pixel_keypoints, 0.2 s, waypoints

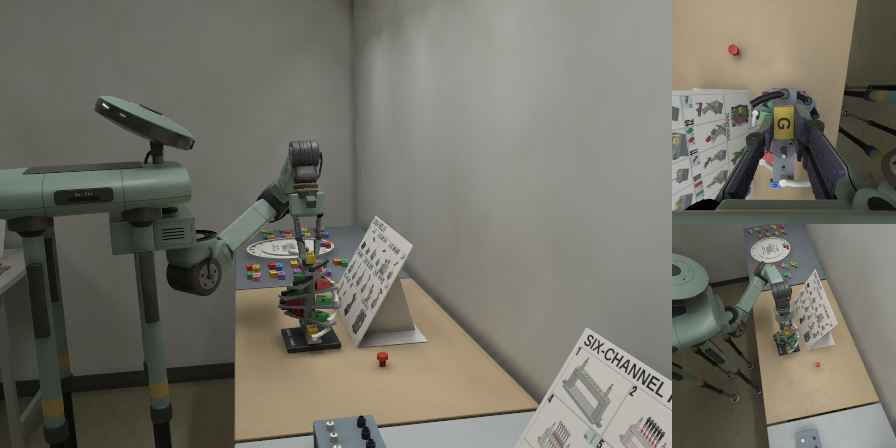R -67 70 1512, 5 100 5, -98 6 -19, 23. Base. Camera 1478, -2 -98 -20

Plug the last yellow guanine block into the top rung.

R470474501477544500469544503
